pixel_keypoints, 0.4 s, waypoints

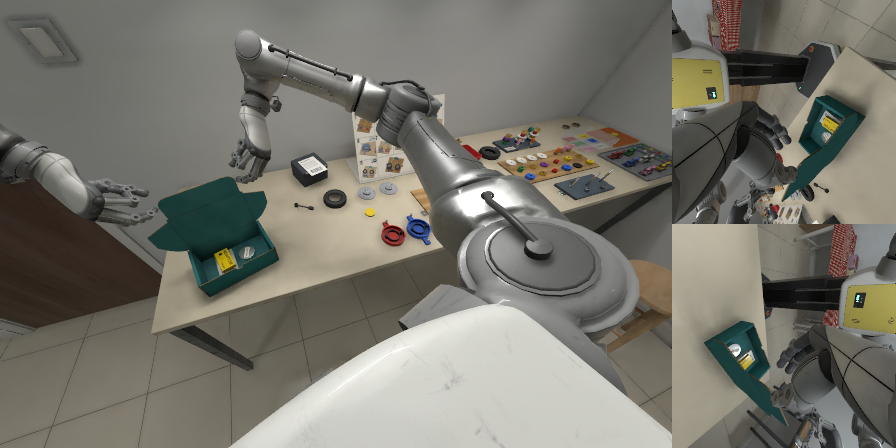R -249 -138 576, -71 60 37, 54 80 -26, 36, tips 14 25 135, 26 77 135, 7 77 136, -11 44 72. L -424 -46 495, 45 -2 89, -53 -81 26, 35, tips 14 -25 134, 26 -76 135, 7 -77 136, -11 -43 72. Base. Camera 629, 0 -65 -76

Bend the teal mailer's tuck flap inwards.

R427372509396414506404433510t501506500i500495500m500495500r501500500 L239460540314457529319480534t501494500i500504500m500506500r500500500 B500500500
